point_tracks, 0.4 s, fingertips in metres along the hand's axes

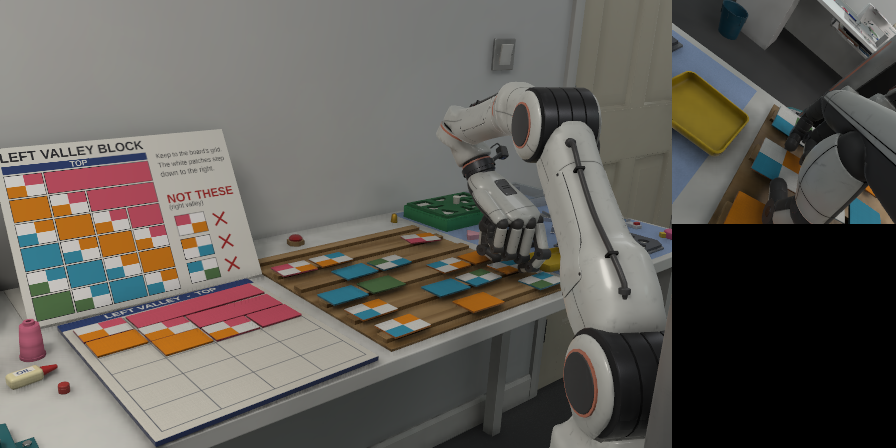R 339 88 1305, -3 95 30, 60 26 -76, 25, tips 23 33 156, 24 98 156, 9 61 97, -14 57 87, -30 57 78. Base. Camera 479, 2 -95 -30
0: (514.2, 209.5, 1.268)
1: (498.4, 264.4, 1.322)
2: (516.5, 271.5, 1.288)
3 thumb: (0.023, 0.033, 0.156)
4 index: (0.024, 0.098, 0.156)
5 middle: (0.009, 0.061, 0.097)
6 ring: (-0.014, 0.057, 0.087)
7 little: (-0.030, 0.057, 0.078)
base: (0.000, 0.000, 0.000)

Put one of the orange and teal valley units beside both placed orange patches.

0: (499.5, 197.5, 1.240)
1: (486.4, 255.6, 1.286)
2: (500.1, 259.6, 1.267)
3 thumb: (0.023, 0.037, 0.154)
4 index: (0.024, 0.093, 0.156)
5 middle: (0.009, 0.064, 0.092)
6 ring: (-0.014, 0.059, 0.082)
7 little: (-0.030, 0.058, 0.075)
